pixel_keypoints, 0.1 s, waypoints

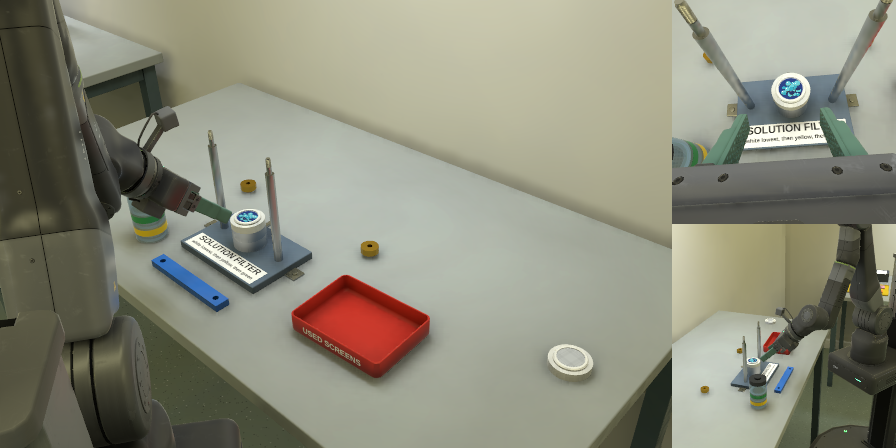R -198 -29 1071, 53 29 79, 71 36 -61, 73. Camera 668, -4 -84 -55

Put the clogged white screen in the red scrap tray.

R336429516372454514410486515
